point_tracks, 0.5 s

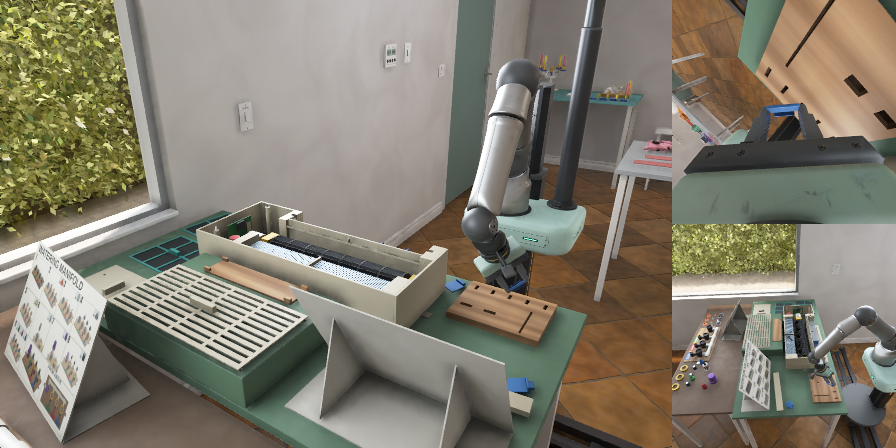R 439 143 1199, 55 63 55, -81 56 17, 40. Base. Camera 688, -2 -92 -40
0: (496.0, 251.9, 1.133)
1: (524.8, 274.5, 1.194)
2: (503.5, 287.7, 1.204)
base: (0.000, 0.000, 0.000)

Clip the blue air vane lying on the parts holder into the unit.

0: (509.0, 244.0, 1.160)
1: (536.1, 277.0, 1.200)
2: (524.5, 289.9, 1.181)
